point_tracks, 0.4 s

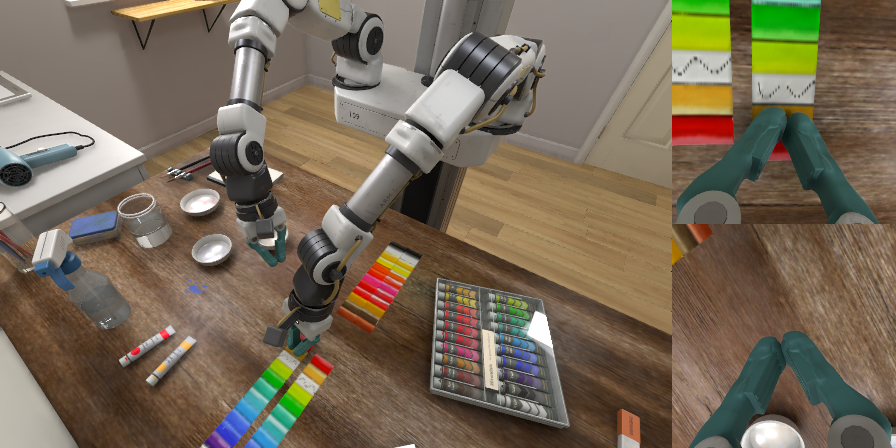R -111 60 588, 22 87 45, -80 42 -43, 0. L -66 209 557, -25 84 48, -67 -51 54, 0. Camera 552, 0 -72 -70
0: (252.3, 196.6, 0.534)
1: (279.0, 253.7, 0.592)
2: (269.3, 258.8, 0.583)
10: (312.0, 293.0, 0.499)
11: (293.3, 339.9, 0.562)
12: (300.3, 348.2, 0.552)

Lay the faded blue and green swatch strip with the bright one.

0: (252.2, 196.7, 0.534)
1: (278.9, 253.7, 0.592)
2: (269.3, 258.9, 0.583)
10: (311.2, 300.0, 0.493)
11: (291.8, 346.7, 0.556)
12: (298.8, 355.2, 0.545)
